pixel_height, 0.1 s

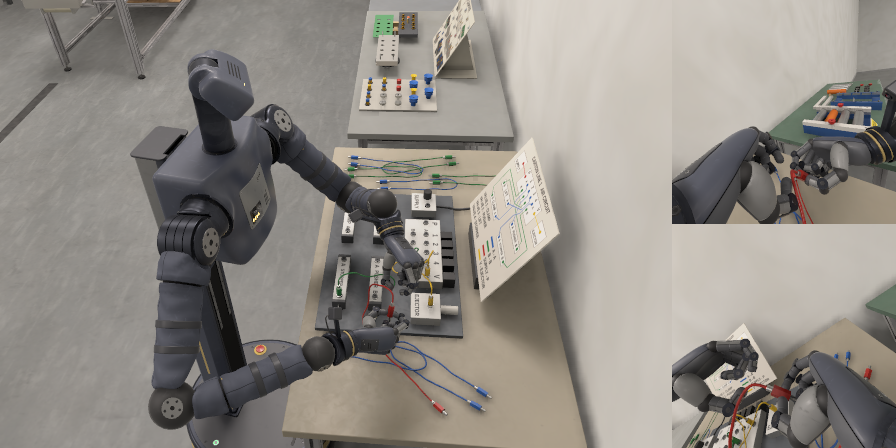R 89 1049 871, 37 22 90, 92 5 -39, 2, tips 19 34 106, 20 56 108, 7 45 62, -10 43 56, -22 42 51. L 99 1006 889, -17 84 -52, -66 30 70, 11, tips 17 -28 107, 17 -65 108, 6 -43 74, -10 -40 66, -21 -39 59. Base. Camera 1250, -3 66 75, 100 4 0

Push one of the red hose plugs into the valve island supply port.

R391311201500500500498t501507497i501491494m500500500r500500500l501499500 L395293243500500500499t500500500i500500500m500500500r500500500l501500499 B500500500
